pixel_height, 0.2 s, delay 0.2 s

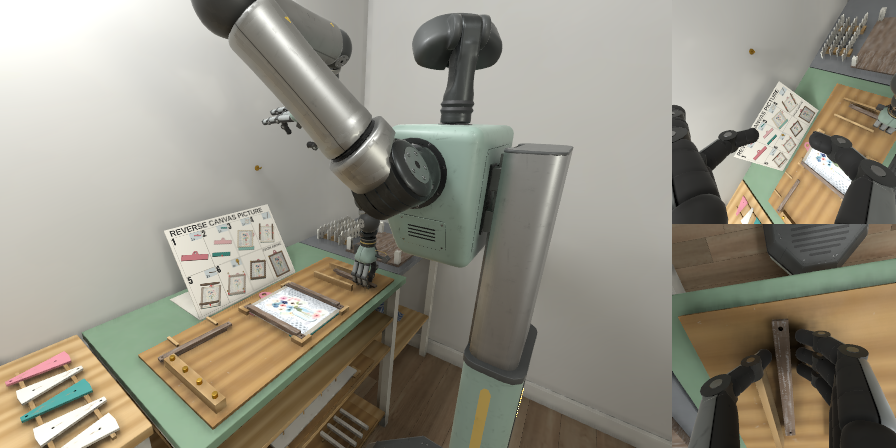R 123 581 1067, 1 100 0, -66 1 -75, 27, tips 0 -24 145, 23 22 147, 0 22 147, -23 22 147. L -108 65 968, -33 65 69, 85 52 -8, 53, tips 0 36 132, 23 -103 129, 0 -34 134, -23 -102 129. Base. Camera 611, 0 32 95, 100 -2 0

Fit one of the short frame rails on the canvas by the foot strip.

R366280027500500500490t500506500i500495500m500495500r500494500 L298138547500500500501t500500500i500501501m500500500r500500500 B500500500
